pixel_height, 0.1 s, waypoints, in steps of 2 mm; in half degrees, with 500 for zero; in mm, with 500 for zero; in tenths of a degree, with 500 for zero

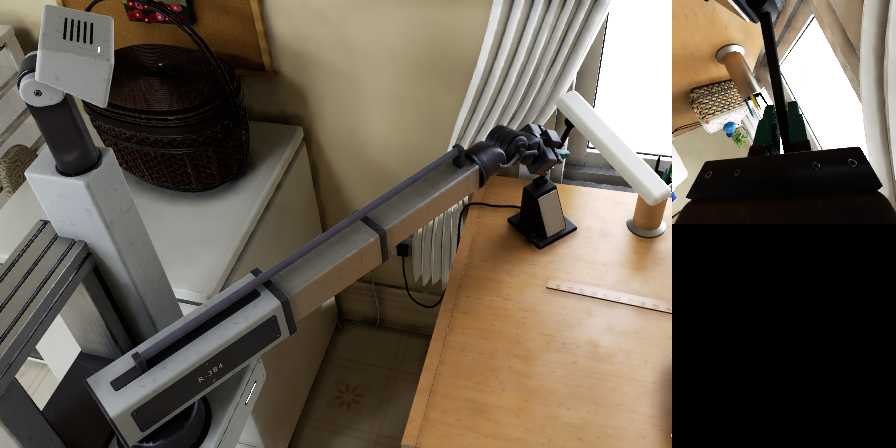R 347 1087 1238, 69 57 45, -31 -34 89, 14. Base. Camera 2084, -8 71 70, 99 12 0

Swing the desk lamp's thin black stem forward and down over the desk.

R559155497506503507499 B500500500
